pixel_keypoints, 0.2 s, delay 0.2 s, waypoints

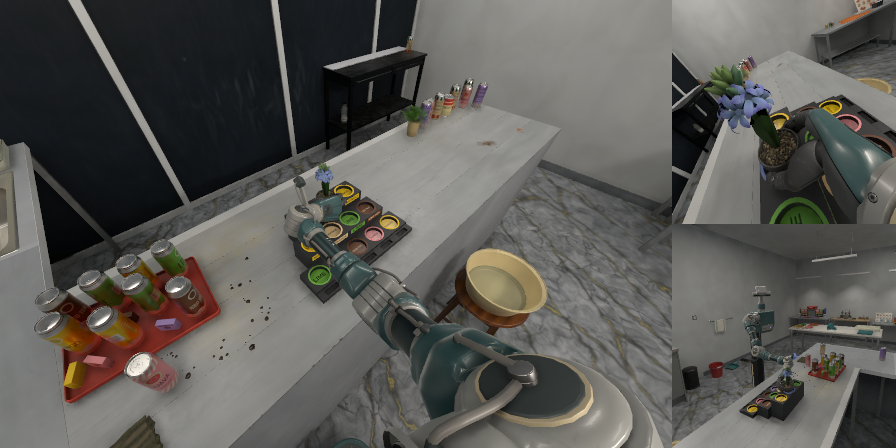R -34 -85 892, -17 -23 96, 98 -16 14, 63, tips 16 8 124, 23 87 126, 7 85 125, -10 43 56, -22 42 51. Base. Head -28 46. Camera 718, 0 -69 -72

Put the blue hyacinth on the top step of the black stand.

R495471502479465502499461501t500501500i499500500m499500500r500500500l501500500 B500500500 E499500
